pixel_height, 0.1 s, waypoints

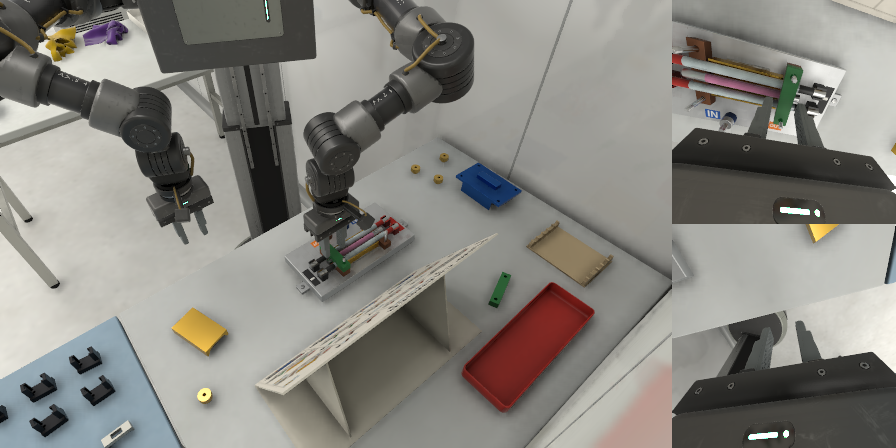R -318 674 608, 0 100 0, -80 0 -60, 32. L -23 725 608, 0 100 0, -78 0 -63, 32. Base. Camera 797, -2 73 68, 100 2 0

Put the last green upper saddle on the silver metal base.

R193232123500500500500 L363232106500461500506 B500500500
